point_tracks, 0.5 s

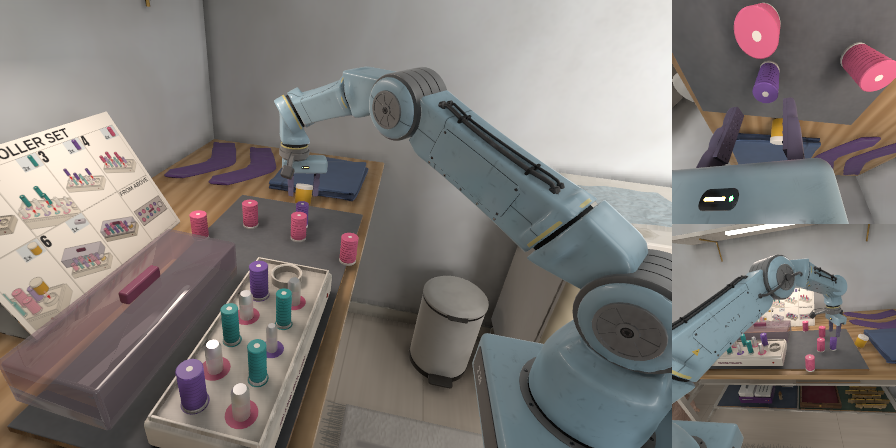R -105 -82 955, -8 87 49, -99 1 -17, 49. Base. Camera 523, 7 -87 -50
0: (293.5, 142.3, 0.896)
1: (306.4, 189.7, 0.961)
2: (278.3, 189.6, 0.949)
base: (0.000, 0.000, 0.000)

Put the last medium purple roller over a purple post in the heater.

0: (294.2, 148.1, 0.901)
1: (307.1, 194.7, 0.967)
2: (279.2, 194.8, 0.956)
